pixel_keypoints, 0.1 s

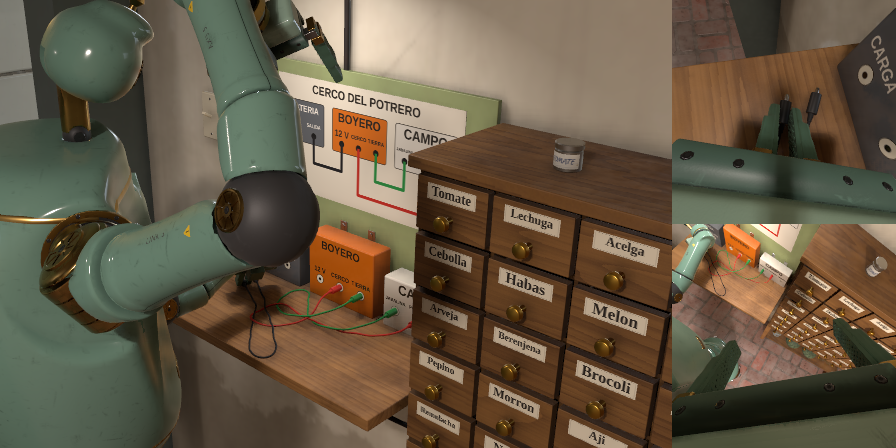R -57 -165 1030, 38 47 80, 91 -34 -23, 110. L -209 125 1895, -27 52 81, 92 -12 38, 12. Base. Camera 849, 1 -93 -37

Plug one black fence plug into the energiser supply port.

R408202500 L418532492414570492406571495 B500500500
